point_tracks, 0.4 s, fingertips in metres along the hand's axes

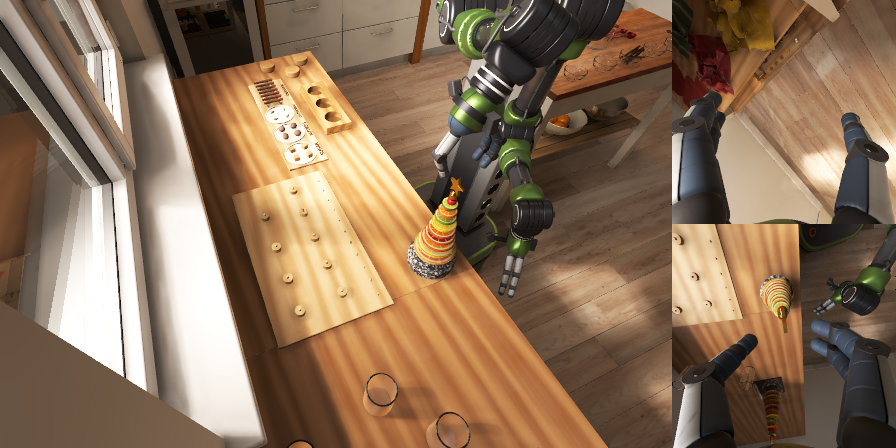R 233 -110 676, 9 59 80, 92 -35 15, 59, tips 0 -39 146, 12 38 147, -12 38 147. L 485 153 1047, -8 90 43, 40 -36 84, 126, tips 0 75 145, 12 -74 147, -12 -74 147. Base. Camera 1640, 0 -61 -79
0: (476.4, 107.9, 0.580)
1: (443.3, 170.1, 0.670)
2: (481.0, 156.0, 0.682)
3 thumb: (0.000, -0.039, 0.146)
4 index: (0.012, 0.038, 0.147)
5 middle: (-0.012, 0.038, 0.147)
10: (518.3, 239.4, 0.996)
11: (506.2, 264.9, 1.109)
12: (505.8, 290.0, 0.986)
13 thumb: (0.000, 0.075, 0.145)
14 index: (0.012, -0.074, 0.147)
15 middle: (-0.012, -0.074, 0.147)
base: (0.000, 0.000, 0.000)

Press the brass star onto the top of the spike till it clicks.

0: (442.7, 96.4, 0.599)
1: (411.1, 159.7, 0.688)
2: (455.7, 143.6, 0.703)
3 thumb: (0.000, -0.047, 0.146)
4 index: (0.012, 0.046, 0.147)
5 middle: (-0.012, 0.046, 0.147)
10: (518.4, 239.4, 0.996)
11: (506.2, 264.9, 1.109)
12: (505.8, 290.0, 0.986)
